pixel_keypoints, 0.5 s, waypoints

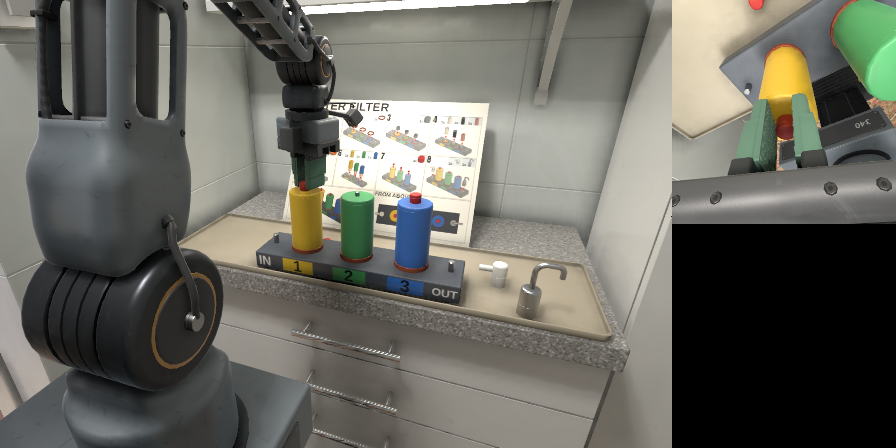R -46 -78 668, 1 91 41, 75 26 -60, 17. Camera 364, -2 -91 -40

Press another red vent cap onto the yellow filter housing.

R470325500469431492477434507
